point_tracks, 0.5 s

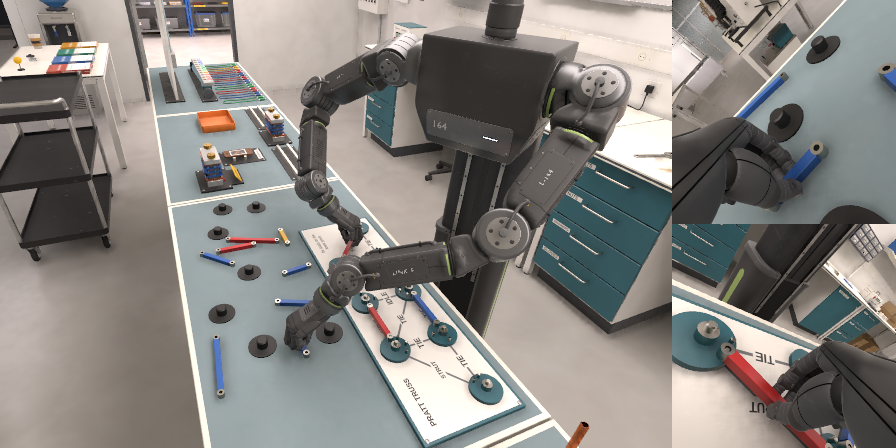R 37 48 1207, 2 84 55, 98 8 -17, 6, tips 14 34 105, 18 54 107, 2 52 106, -9 34 55, -18 33 50. L -74 255 920, -3 83 55, 95 -15 27, 7, tips 14 -32 105, 19 -53 106, 4 -50 106, -8 -34 56, -18 -33 50. Base. Camera 737, 3 -83 -55
0: (347.7, 203.4, 1.141)
1: (343.5, 239.3, 1.209)
2: (352.6, 240.1, 1.205)
3: (0.014, 0.034, 0.105)
4: (0.018, 0.054, 0.107)
5: (0.002, 0.052, 0.106)
6: (-0.009, 0.034, 0.055)
7: (-0.018, 0.033, 0.050)
10: (300.0, 300.1, 0.854)
11: (307.1, 339.0, 0.924)
12: (295.1, 341.8, 0.917)
13: (0.014, -0.032, 0.105)
14: (0.019, -0.053, 0.106)
15: (0.004, -0.050, 0.106)
16: (-0.008, -0.034, 0.056)
17: (-0.018, -0.033, 0.050)
base: (0.000, 0.000, 0.000)

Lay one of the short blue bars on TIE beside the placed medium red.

0: (347.7, 203.0, 1.141)
1: (342.3, 238.8, 1.209)
2: (353.7, 239.8, 1.204)
3: (0.014, 0.030, 0.105)
4: (0.017, 0.058, 0.107)
5: (0.002, 0.056, 0.106)
10: (312.1, 281.8, 0.827)
11: (317.1, 324.7, 0.894)
12: (307.6, 325.0, 0.893)
13: (0.012, -0.052, 0.097)
14: (0.018, -0.046, 0.104)
15: (0.004, -0.041, 0.102)
